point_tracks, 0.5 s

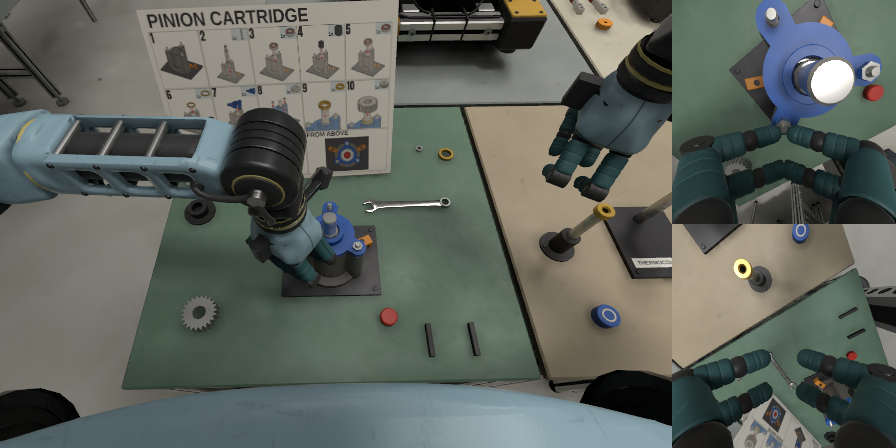R 286 -64 415, 0 49 87, -49 76 -43, 22, tips 19 -19 109, 19 19 109, -19 19 109, -19 -19 109. L -62 53 479, 0 50 87, 82 50 -28, 4, tips 19 10 109, 19 -10 109, -19 -5 107, -19 5 107. Base. Camera 545, 0 -50 -87
0: (636.1, 94.0, 0.310)
1: (562.8, 161.7, 0.423)
2: (556.5, 184.4, 0.406)
3: (0.019, -0.019, 0.109)
4: (0.019, 0.019, 0.109)
5: (-0.019, 0.019, 0.109)
6: (-0.019, -0.019, 0.109)
10: (281.4, 217.8, 0.375)
11: (299.6, 263.7, 0.476)
12: (286.9, 255.1, 0.483)
13: (0.019, 0.010, 0.109)
14: (0.019, -0.010, 0.109)
15: (-0.019, -0.005, 0.107)
16: (-0.019, 0.005, 0.107)
base: (0.000, 0.000, 0.000)

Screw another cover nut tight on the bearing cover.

0: (636.0, 93.8, 0.310)
1: (562.7, 161.6, 0.424)
2: (556.5, 184.1, 0.406)
10: (282.5, 217.5, 0.377)
11: (302.3, 264.9, 0.477)
12: (285.7, 253.4, 0.486)
13: (0.019, 0.015, 0.109)
14: (0.019, -0.015, 0.109)
15: (-0.019, -0.010, 0.107)
16: (-0.019, 0.010, 0.107)
